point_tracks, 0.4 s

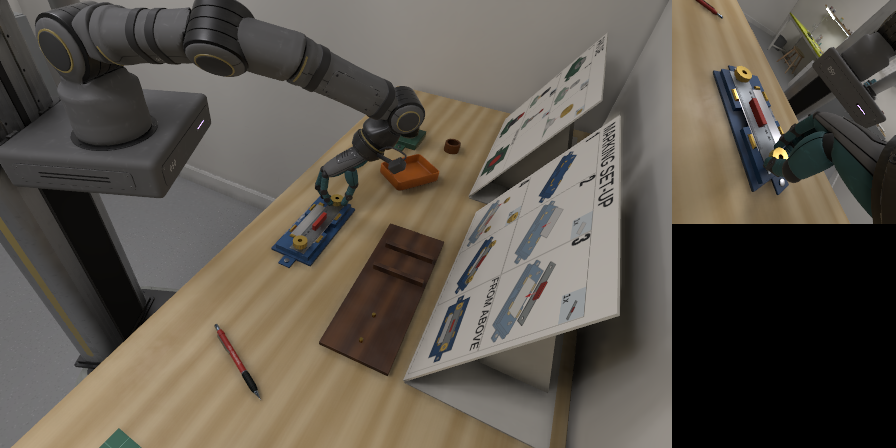R 2 -50 812, -4 75 66, -100 -2 -4, 16, tips 18 25 104, 18 52 105, 3 54 105. Camera 539, 4 -74 -67
0: (338.7, 145.8, 0.732)
1: (344.7, 198.4, 0.813)
2: (327.0, 198.0, 0.811)
3: (0.018, 0.025, 0.104)
4: (0.018, 0.052, 0.105)
5: (0.003, 0.054, 0.105)

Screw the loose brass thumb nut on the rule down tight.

0: (339.2, 145.3, 0.734)
1: (346.2, 198.2, 0.814)
2: (326.4, 196.7, 0.815)
3: (0.019, 0.023, 0.104)
4: (0.018, 0.054, 0.105)
5: (0.003, 0.057, 0.105)
